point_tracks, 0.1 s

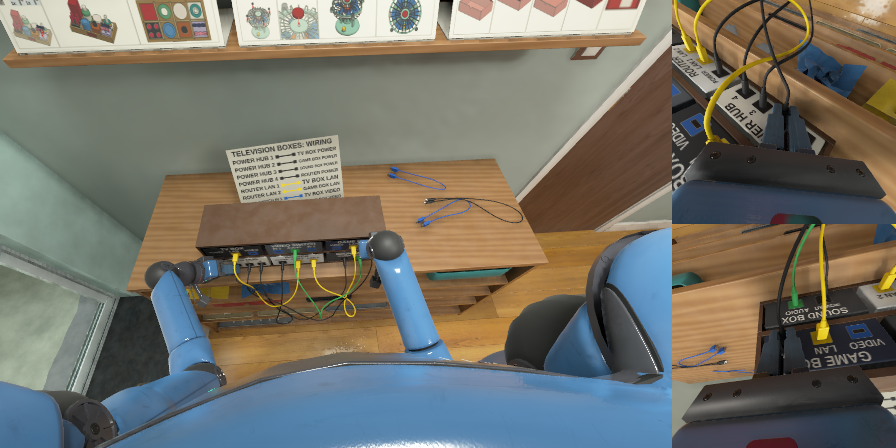R 107 80 833, -3 13 99, -100 6 -4, 10. L -334 151 889, 51 8 86, -82 35 45, 9. Base. Camera 873, 0 -53 -85
0: (377.1, 247.6, 0.714)
1: (374.8, 248.8, 0.833)
2: (365.2, 249.4, 0.832)
10: (198.8, 271.8, 0.787)
11: (230.4, 270.3, 0.896)
12: (236.2, 267.8, 0.883)
base: (0.000, 0.000, 0.000)

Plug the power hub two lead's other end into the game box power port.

0: (376.9, 245.9, 0.718)
1: (373.0, 246.9, 0.837)
2: (366.6, 247.3, 0.836)
10: (199.1, 270.5, 0.789)
11: (231.4, 268.2, 0.896)
12: (235.3, 266.5, 0.887)
